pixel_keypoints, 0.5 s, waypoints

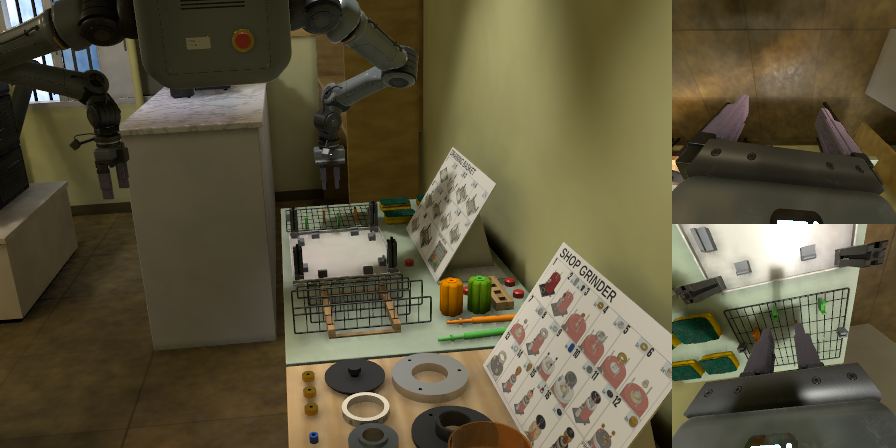R -18 -128 2097, 4 92 40, -99 7 -7, 30. L -607 -96 1795, 5 94 34, 10 -34 94, 94. Base. Camera 742, -4 -94 -34

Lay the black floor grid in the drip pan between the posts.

R484399540493451536478452536 L274383500289438500272456500 B500500500
